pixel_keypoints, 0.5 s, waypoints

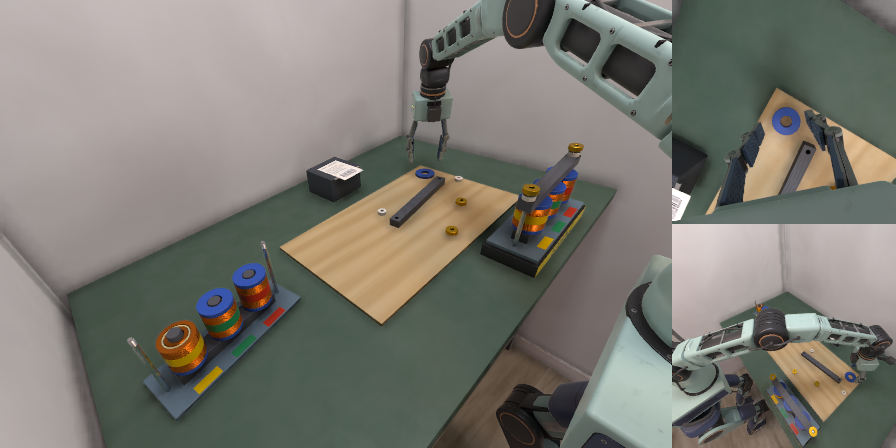R 269 -208 957, 10 72 69, 100 -5 -8, 73. Base. Camera 1276, -9 -82 -57

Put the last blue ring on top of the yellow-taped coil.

R591360525 B500500500
